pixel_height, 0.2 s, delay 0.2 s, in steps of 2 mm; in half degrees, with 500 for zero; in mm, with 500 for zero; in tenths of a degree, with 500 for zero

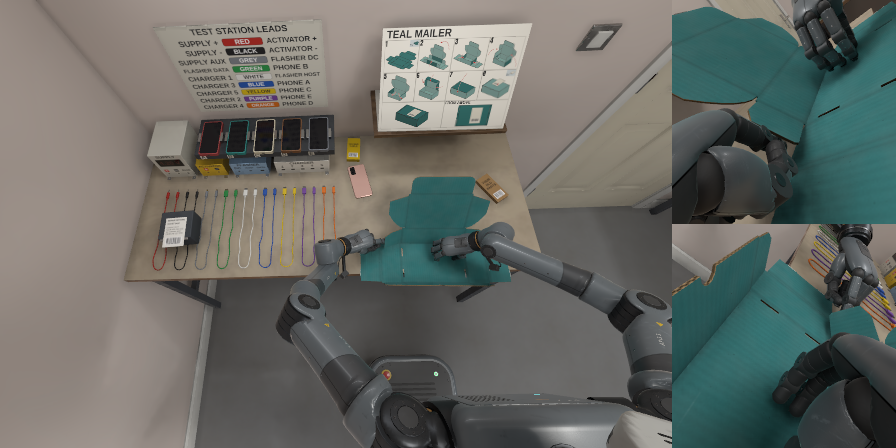R 357 1101 355, 0 100 2, -99 0 11, 41, tips 17 18 123, 26 76 125, 6 75 124, -15 76 121. L 90 1116 405, 32 93 18, -82 37 -44, 0, tips 35 -77 95, 29 -106 123, 6 -41 65, -13 -37 59. Base. Camera 1940, -3 91 41, 100 3 0

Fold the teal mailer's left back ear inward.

R445257416500500500503t498497500i500499500m500500501r500500500 L378256418500495499500t500500500i500493494m500500500r500500501 B500500500
